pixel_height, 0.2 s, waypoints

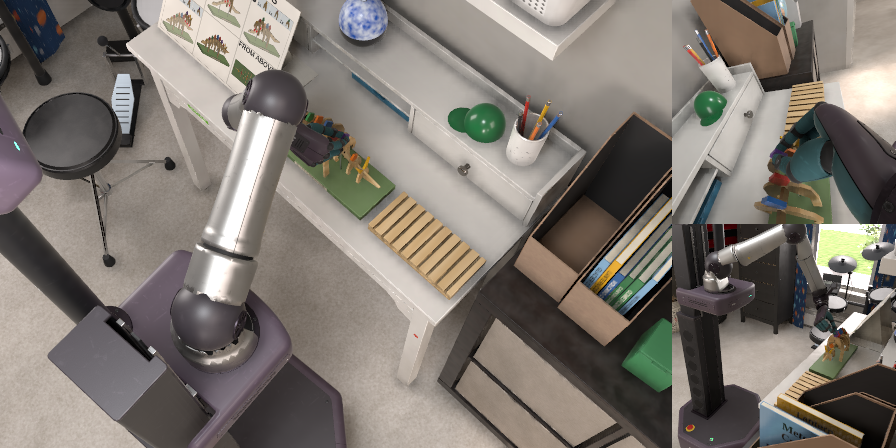R -3 1334 856, 63 61 48, 59 2 -80, 0, tips 15 39 124, 17 54 125, 6 45 63, -10 43 56, -22 42 51. Base. Camera 1509, -1 90 44, 100 1 0

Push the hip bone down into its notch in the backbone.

R341141163500500500501t501510496i502489496m500500500r500500500l500500500 B501500500
